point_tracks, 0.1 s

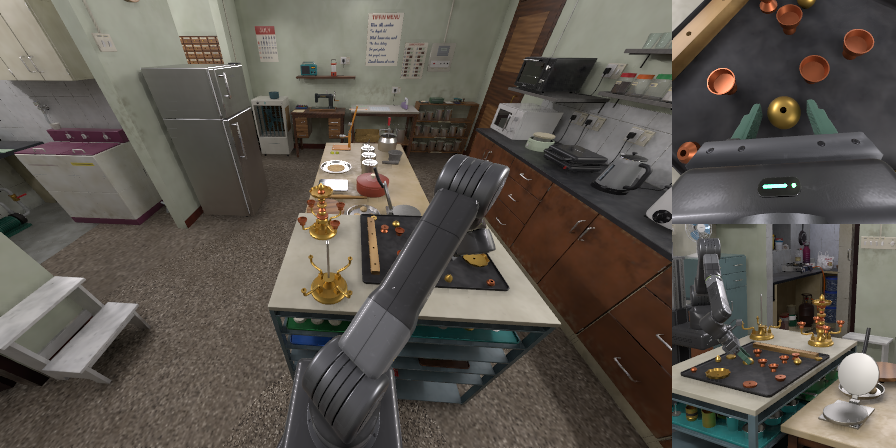R 369 117 914, -40 25 88, 80 -36 47, 65. Base. Camera 679, 0 -79 -61
0: (450.5, 246.9, 0.808)
1: (418.9, 256.1, 0.894)
2: (431.7, 247.3, 0.934)
base: (0.000, 0.000, 0.000)

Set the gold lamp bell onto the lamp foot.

0: (450.0, 247.7, 0.811)
1: (418.6, 256.8, 0.897)
2: (431.3, 248.0, 0.936)
base: (0.000, 0.000, 0.001)
